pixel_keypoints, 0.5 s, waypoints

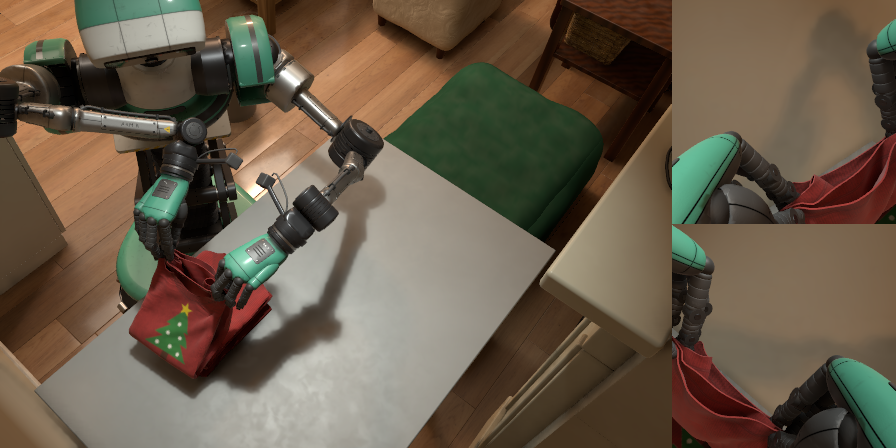R -306 52 1116, -10 88 46, -31 41 -86, 0, tips 14 40 124, 21 53 126, 3 50 124, -13 47 122, -27 49 109. L -198 118 1073, -47 67 58, 60 -24 76, 0, tips 18 -38 124, 22 -52 126, 9 -54 127, -13 -47 122, -28 -49 109. Base. Camera 1952, 5 -56 -83

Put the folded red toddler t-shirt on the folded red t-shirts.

R357454575360533572354541568t506536480i498475488m502492495r500500500l499500500 L435529579413588572405593573t502464481i496524488m496515492r500500500l500500500 B500500500
